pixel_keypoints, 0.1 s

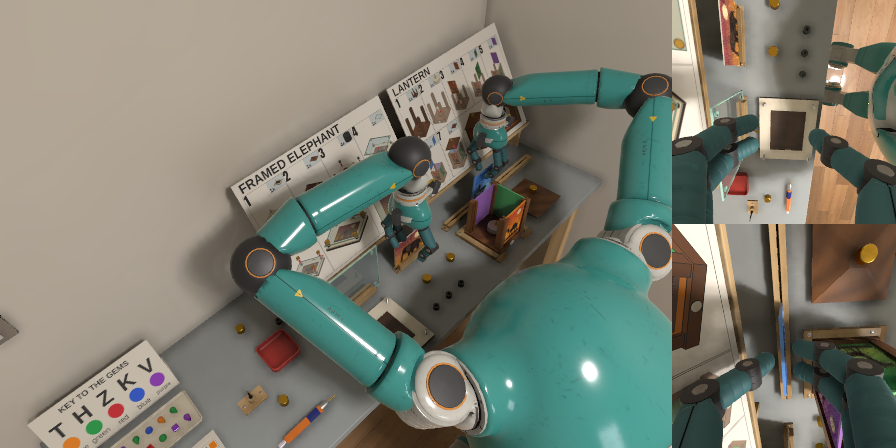R 396 -147 1242, 11 68 73, 66 50 -56, 16, tips 0 -17 145, 12 16 146, -12 16 146. L 151 47 946, 12 67 73, 66 50 -56, 45, tips 0 31 145, 12 -31 146, -12 -31 147. Base. Camera 975, -12 -67 -73

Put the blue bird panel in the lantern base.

R651368509642419507650426511t500503500i500496500m500496500 L572471500586546498560519502t500500500i500500500m500499500 B500500500
